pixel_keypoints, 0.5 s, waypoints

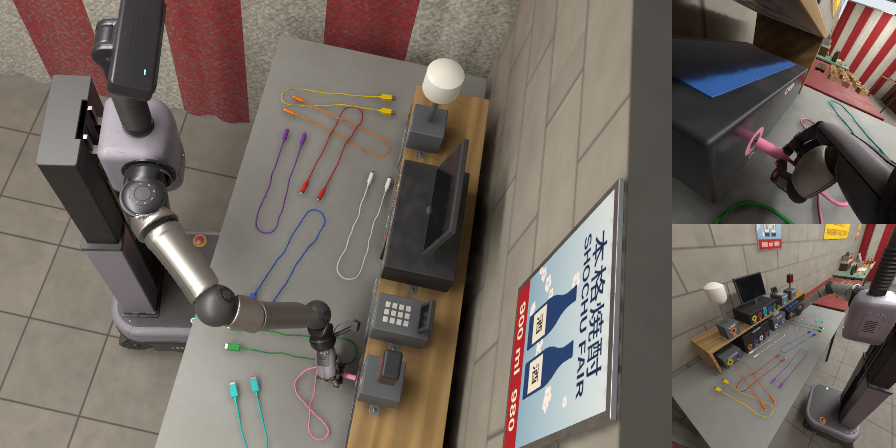R 16 388 1796, 41 48 78, -22 88 -42, 0, tips 14 35 90, 16 42 91, 5 38 53, -8 36 47. Base. Camera 1816, 7 -42 -91

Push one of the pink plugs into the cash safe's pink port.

R490699501510717501508728501t506524479i507476476m500500500r500499501 B500500499
